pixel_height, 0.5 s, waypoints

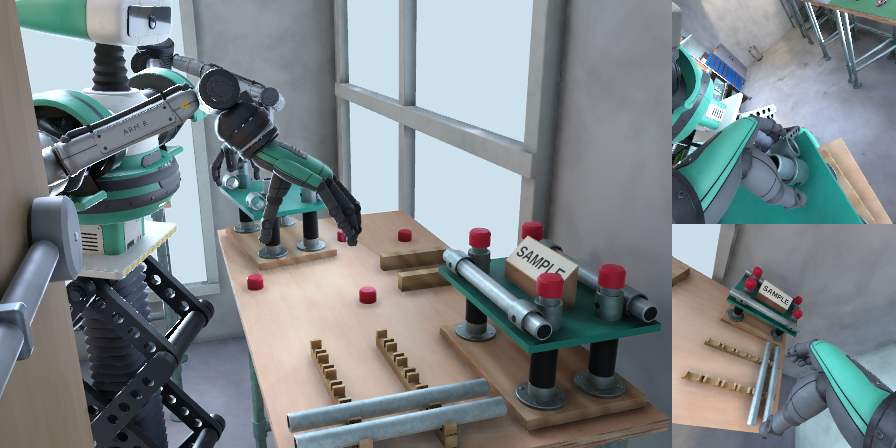R -45 283 815, 0 100 0, 100 0 2, 96, tips 16 -12 123, 21 106 124, 4 105 126, -12 104 122, -28 100 105. L -268 401 1614, 1 100 0, 92 -1 39, 87, tips 15 4 124, 24 -98 125, 6 -98 125, -10 -41 66, -21 -39 59. Base. Camera 566, -1 32 95, 100 3 0

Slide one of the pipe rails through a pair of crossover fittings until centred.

R316247265500514500478t499517502i500483502m500490500r500491499l500492504 L236163201500499500501t500501501i500500500m500500500l500500500 B500500500
